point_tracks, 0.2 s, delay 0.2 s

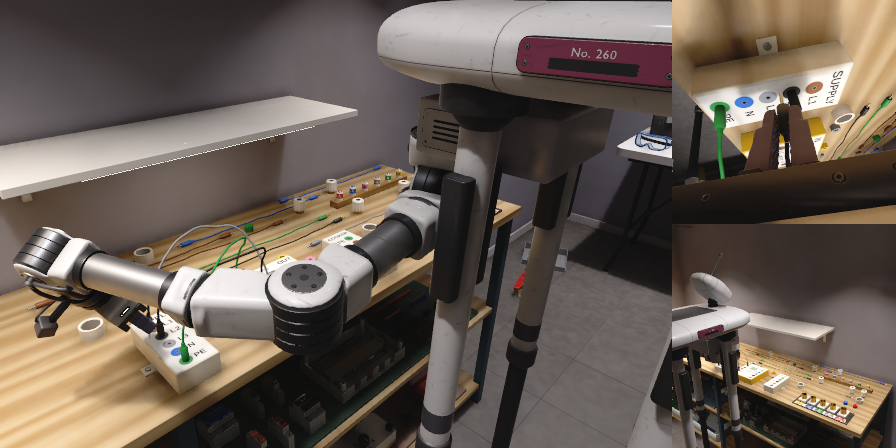R -330 171 817, 26 56 78, -79 -35 51, 11. Base. Camera 611, 0 -90 -43
0: (97.7, 290.6, 0.723)
1: (148.5, 326.3, 0.809)
2: (137.9, 318.1, 0.825)
base: (0.000, 0.000, 0.000)

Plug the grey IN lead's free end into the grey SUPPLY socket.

0: (111.2, 295.0, 0.734)
1: (163.1, 326.0, 0.822)
2: (156.0, 321.7, 0.832)
